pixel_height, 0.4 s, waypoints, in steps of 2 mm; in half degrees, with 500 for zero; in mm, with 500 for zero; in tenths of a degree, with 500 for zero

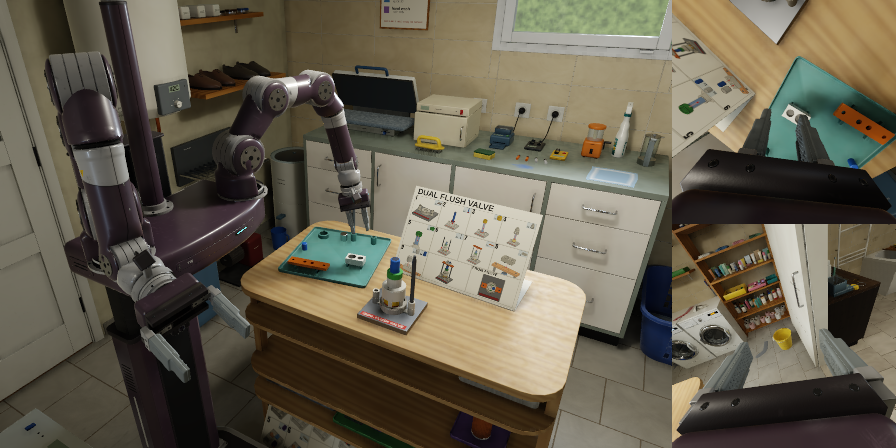R -180 469 538, 73 31 -61, -66 10 -74, 94. L 68 740 1424, 19 98 -8, -98 20 3, 36. Base. Camera 1746, -1 45 89, 100 1 0

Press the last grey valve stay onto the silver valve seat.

R212347639500500500500 L354222497484423481500 B500500500
